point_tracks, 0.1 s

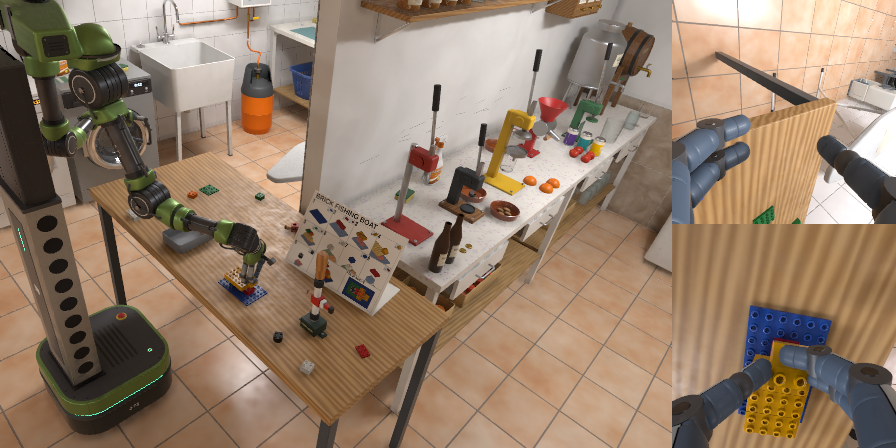R -286 186 1712, -12 80 59, -43 49 -76, 14, tips 0 -17 143, 12 5 142, -12 24 148. L -908 -425 2342, 44 48 76, 61 -78 14, 51, tips 0 35 145, 12 -34 147, -12 -34 146. Base. Camera 1259, 12 -81 -58
0: (253.3, 250.0, 1.642)
1: (255.2, 273.9, 1.725)
2: (249.7, 279.5, 1.700)
3: (0.000, -0.017, 0.143)
4: (0.012, 0.005, 0.142)
5: (-0.012, 0.024, 0.148)
10: (123.7, 116.9, 2.251)
11: (148.1, 127.4, 2.347)
12: (138.1, 138.8, 2.337)
13: (0.000, 0.035, 0.145)
14: (0.012, -0.034, 0.147)
15: (-0.012, -0.034, 0.146)
base: (0.000, 0.000, 0.000)

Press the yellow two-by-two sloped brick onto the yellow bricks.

0: (253.2, 251.5, 1.645)
1: (253.8, 276.5, 1.722)
2: (250.6, 279.8, 1.707)
3: (0.000, 0.000, 0.136)
4: (0.012, 0.007, 0.143)
5: (-0.012, -0.005, 0.136)
10: (123.6, 116.9, 2.251)
11: (148.0, 127.5, 2.347)
12: (138.0, 138.8, 2.338)
13: (0.000, 0.034, 0.146)
